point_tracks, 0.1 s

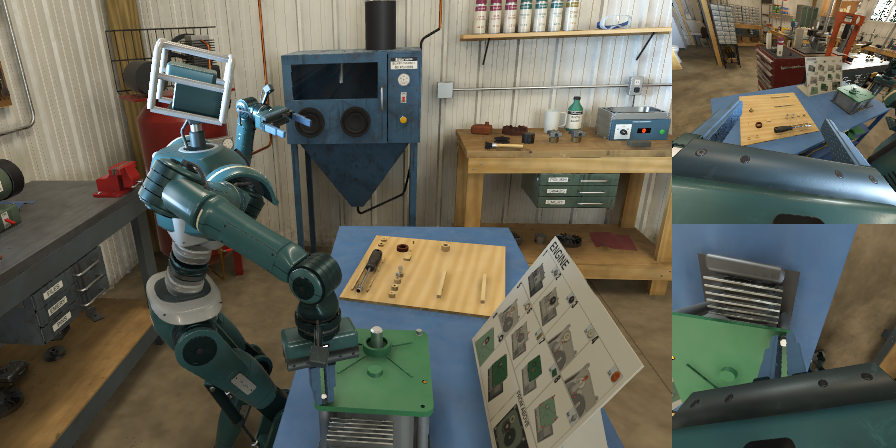R -20 272 801, 5 93 37, -96 14 -23, 9. L -127 -299 1553, 79 41 -46, -61 42 -67, 110. Base. Camera 682, -4 -93 -37
0: (318.0, 329.0, 0.757)
1: (331.0, 390.9, 0.804)
2: (313.6, 394.8, 0.798)
10: (266.2, 114.8, 1.608)
11: (280.0, 133.0, 1.509)
12: (307.8, 121.0, 1.597)
base: (0.000, 0.000, 0.000)

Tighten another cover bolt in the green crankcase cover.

0: (318.7, 328.5, 0.758)
1: (329.0, 393.1, 0.799)
2: (316.8, 391.8, 0.803)
10: (266.4, 114.9, 1.609)
11: (280.1, 133.1, 1.510)
12: (307.9, 121.0, 1.597)
